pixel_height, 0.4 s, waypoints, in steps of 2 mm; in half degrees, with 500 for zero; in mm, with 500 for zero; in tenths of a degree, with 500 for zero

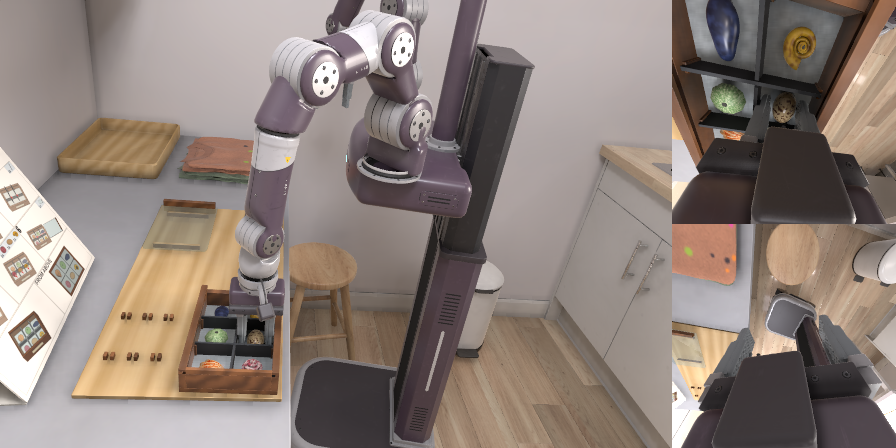R 32 412 1525, 0 100 0, 88 0 48, 94. L -75 655 734, 1 100 1, 100 -1 9, 38. Base. Camera 1488, 6 47 88, 99 -12 0

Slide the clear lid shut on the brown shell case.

R330102538 L255321434499500500500
